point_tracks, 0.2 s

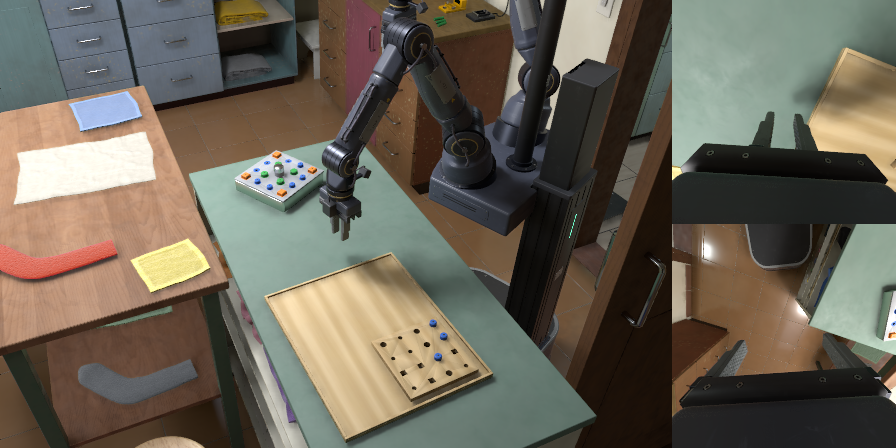R 191 -549 1998, 1 77 64, -67 47 -57, 110. L 10 20 1666, 0 77 64, 63 50 -60, 27. Base. Camera 1157, -1 -77 -64
0: (399.0, 6.8, 1.922)
1: (409.7, 38.5, 2.035)
2: (383.6, 51.9, 1.962)
10: (339.2, 193.6, 1.589)
11: (344.9, 235.5, 1.652)
12: (333.3, 226.2, 1.680)
base: (0.000, 0.000, 0.000)

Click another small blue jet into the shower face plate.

10: (353.5, 203.9, 1.557)
11: (358.6, 246.5, 1.619)
12: (347.2, 236.5, 1.648)
